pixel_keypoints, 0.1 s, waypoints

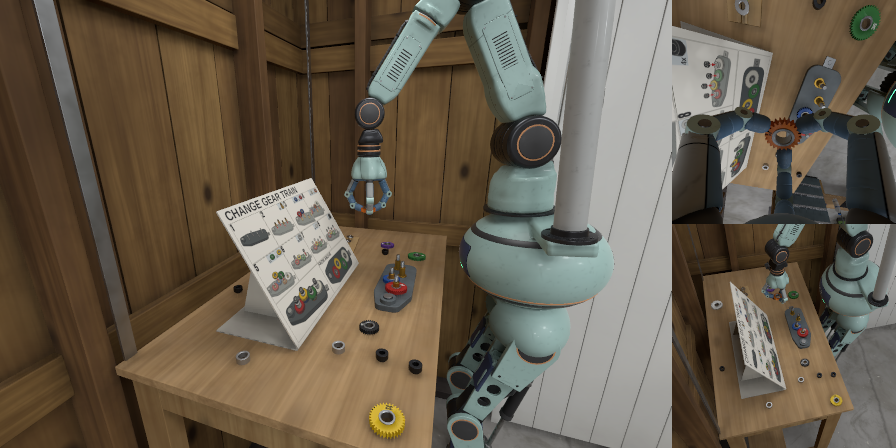R 88 -32 851, 2 96 28, 84 14 -52, 33, tips 0 -25 132, 20 11 131, -22 13 131. Base. Camera 404, -2 -96 -29

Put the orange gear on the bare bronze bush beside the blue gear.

R533450519526512514538516524t500507496i491495495m511493493 B500500500
